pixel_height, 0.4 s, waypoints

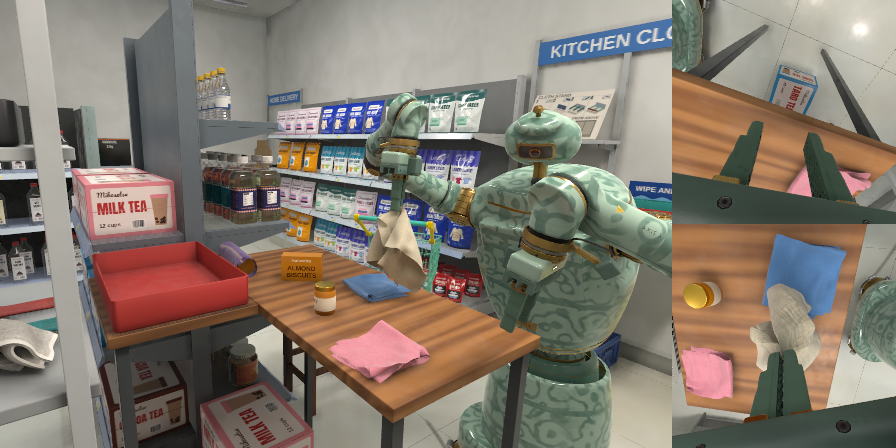R 143 145 933, -8 100 -5, 60 9 80, 2. L 295 276 611, -15 97 18, -73 2 -68, 40. Base. Camera 374, 0 20 98, 100 -2 0

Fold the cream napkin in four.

R382202230497532500502 L515317097 B500500500
